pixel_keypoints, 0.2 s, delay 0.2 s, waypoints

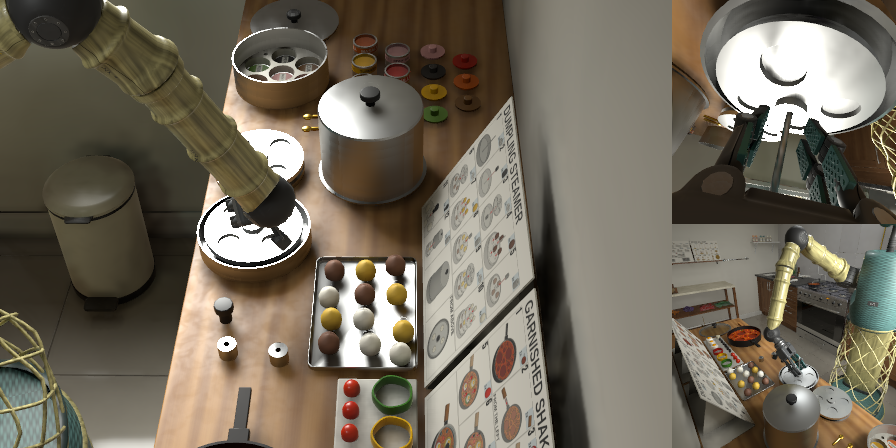R -153 -26 1858, -20 5 98, -94 26 -21, 47. Camera 1348, -5 -72 -70

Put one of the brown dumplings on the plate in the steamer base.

R424444471433446473397461473
